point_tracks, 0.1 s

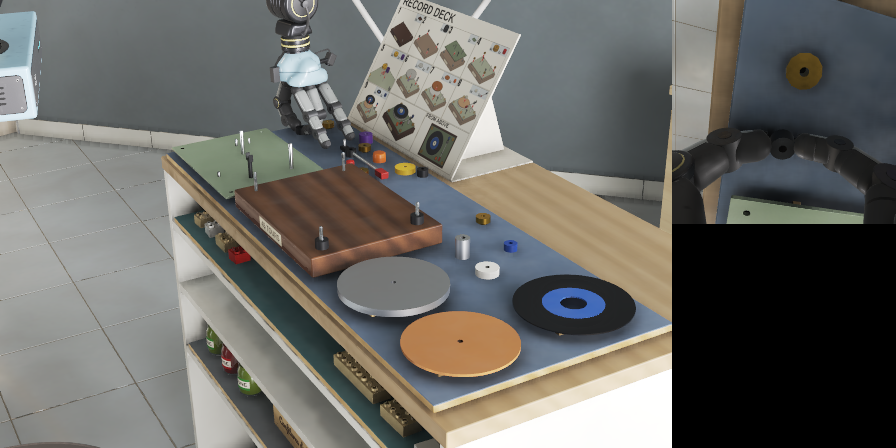R -72 -199 2257, 6 91 40, 61 28 -74, 18, tips 0 -23 159, 30 125 157, 0 18 161, -30 122 160. Base. Camera 795, -4 -90 -42
0: (296.9, 74.9, 2.209)
1: (296.0, 127.7, 2.271)
2: (306.4, 131.5, 2.243)
3: (0.000, -0.023, 0.159)
4: (0.030, 0.125, 0.157)
5: (0.000, 0.018, 0.161)
6: (-0.030, 0.122, 0.160)
base: (0.000, 0.000, 0.000)

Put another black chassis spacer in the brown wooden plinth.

0: (295.8, 62.9, 2.193)
1: (297.0, 117.1, 2.250)
2: (303.2, 119.4, 2.233)
3: (0.000, -0.021, 0.156)
4: (0.030, 0.120, 0.161)
5: (0.000, 0.013, 0.157)
6: (-0.030, 0.121, 0.160)
